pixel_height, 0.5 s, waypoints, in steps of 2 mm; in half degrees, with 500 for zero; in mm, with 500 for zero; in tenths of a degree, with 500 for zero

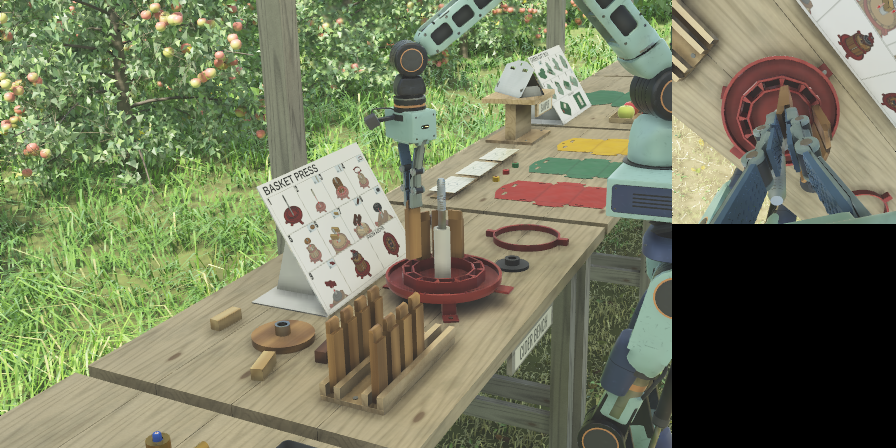R 127 484 1637, 0 100 0, -53 0 85, 7. Base. Camera 1509, -2 31 95, 100 6 0

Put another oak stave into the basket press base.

R410198504501446500493 B500500500
